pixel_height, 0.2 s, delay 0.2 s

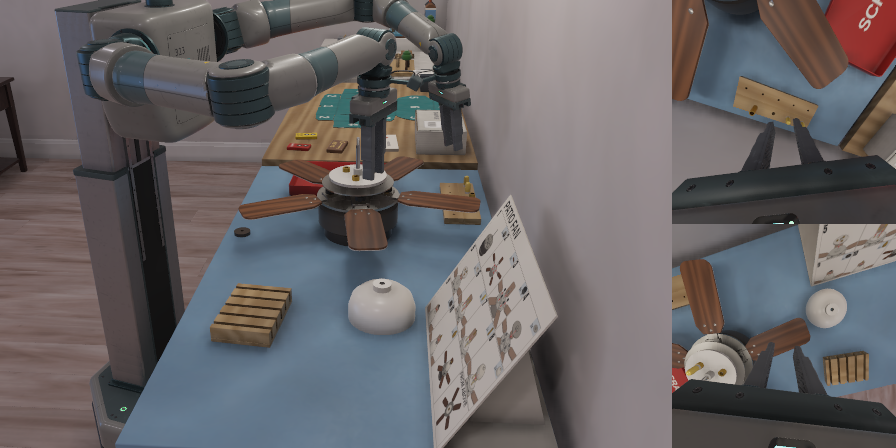R 73 513 1342, 0 100 0, -49 0 -87, 35. L 312 591 1748, 15 99 7, -42 0 91, 34. Base. Camera 771, -1 43 90, 100 1 0

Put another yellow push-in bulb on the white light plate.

R372170258 L464148154501499496500 B500500500
